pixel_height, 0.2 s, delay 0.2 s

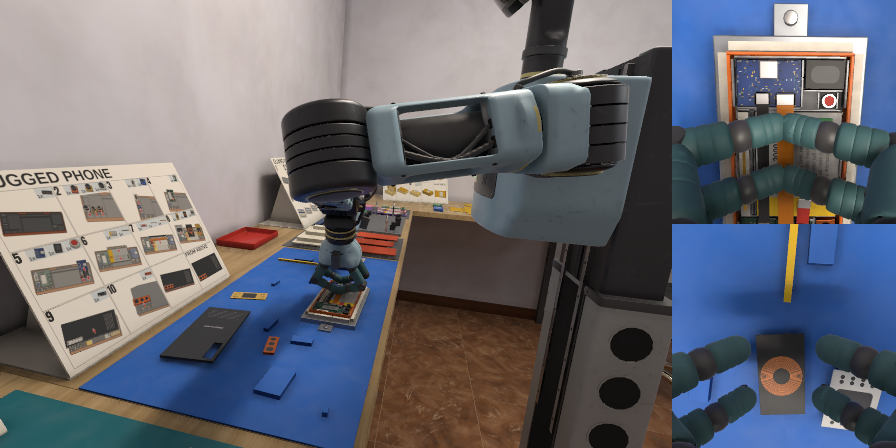R 18 287 961, -26 97 3, 11 0 99, 35, tips 19 -26 110, 19 25 110, -19 26 110, -19 -26 110. L 28 306 746, 7 96 28, 97 0 -23, 0, tips 19 4 107, 19 -5 108, -19 -5 107, -19 5 107. Base. Camera 326, 1 21 98, 100 -6 0

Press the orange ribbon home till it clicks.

R335253039500500500501t500499500i500501500m500500500r500500500 L313278043499441500525t500517501i500483501m500484501r500518502 B500500500
